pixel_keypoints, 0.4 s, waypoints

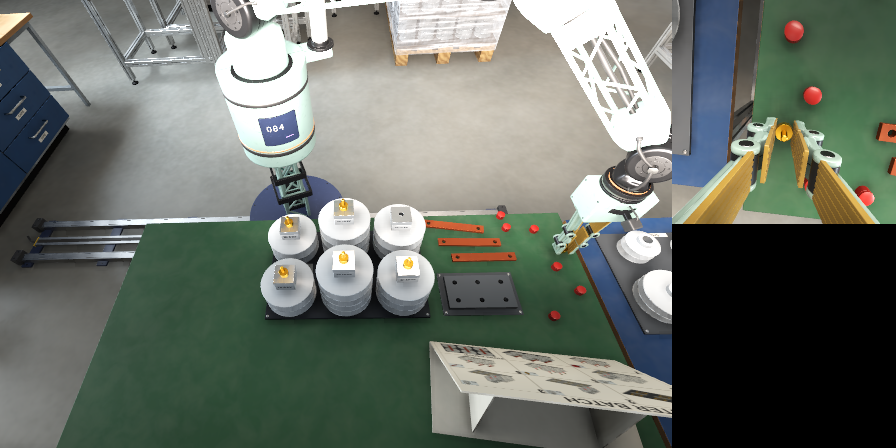R 631 58 920, 6 57 82, -100 2 5, 21. Base. Camera 852, -6 -57 -82

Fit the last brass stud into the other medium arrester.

R749476460728518465720517464 B500500500
